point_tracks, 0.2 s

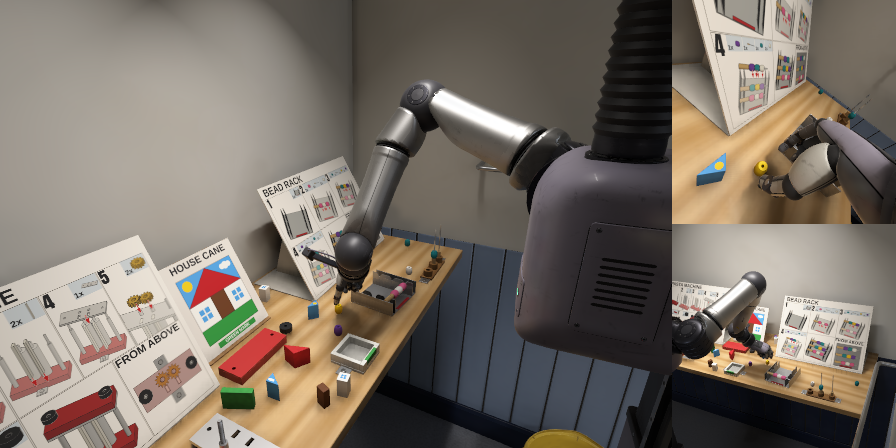R 14 158 888, -28 83 48, 42 -34 84, 24, tips 13 14 105, 13 64 106, 6 36 62, -8 34 55. Base. Camera 522, -2 -93 -36
0: (357.1, 250.7, 0.831)
1: (337.0, 298.2, 0.870)
2: (344.9, 288.7, 0.907)
3: (0.013, 0.014, 0.105)
4: (0.013, 0.064, 0.106)
5: (0.006, 0.036, 0.062)
6: (-0.008, 0.034, 0.055)
base: (0.000, 0.000, 0.000)

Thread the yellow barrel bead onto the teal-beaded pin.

0: (354.6, 261.3, 0.845)
1: (335.7, 306.6, 0.887)
2: (342.0, 298.8, 0.917)
3: (0.013, 0.020, 0.105)
4: (0.013, 0.058, 0.106)
